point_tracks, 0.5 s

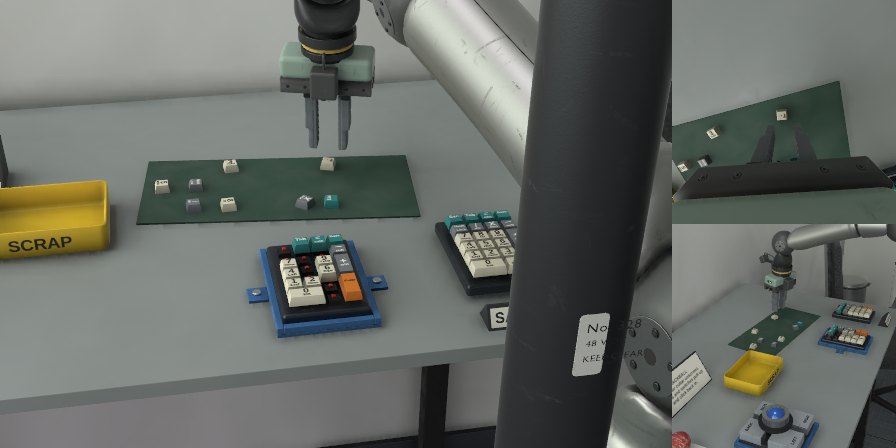R -9 -110 1339, 1 81 58, 99 7 -10, 26. Camera 647, 0 -86 -51
0: (326.6, 50.3, 1.270)
1: (309.5, 135.3, 1.342)
2: (345.6, 137.4, 1.337)

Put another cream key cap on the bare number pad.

0: (325.3, 59.0, 1.293)
1: (308.8, 142.6, 1.364)
2: (344.2, 144.9, 1.358)
